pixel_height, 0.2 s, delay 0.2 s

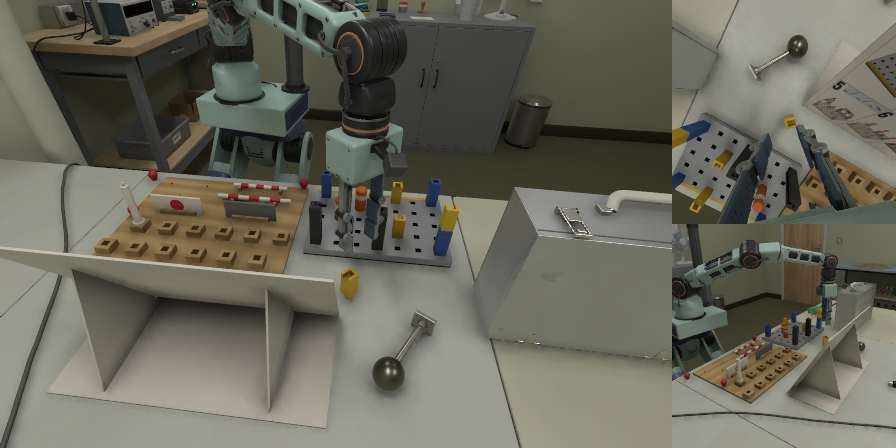R 49 376 444, 2 100 -2, -77 0 -63, 45. Base. Camera 533, 2 63 78, 100 -3 0

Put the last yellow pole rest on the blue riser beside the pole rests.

R353251118501498503500
